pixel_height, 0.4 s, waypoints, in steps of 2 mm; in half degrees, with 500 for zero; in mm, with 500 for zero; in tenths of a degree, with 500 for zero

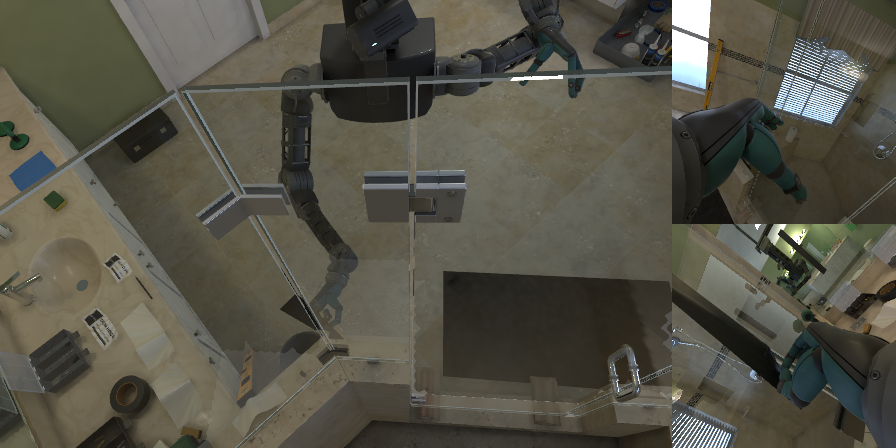R -190 1278 366, 32 0 -95, -95 1 -32, 0, tips 16 40 106, 19 52 108, 7 45 63, -10 43 55. L 395 932 851, -38 56 -74, -82 16 54, 96, tips 15 12 123, 21 -106 124, 4 -106 125, -13 -107 122. Base. Camera 2668, -12 87 47, 99 14 0

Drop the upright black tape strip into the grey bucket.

R335322709500499500500t505523483i505478483m500500500r500500500 L547085868 B500500500
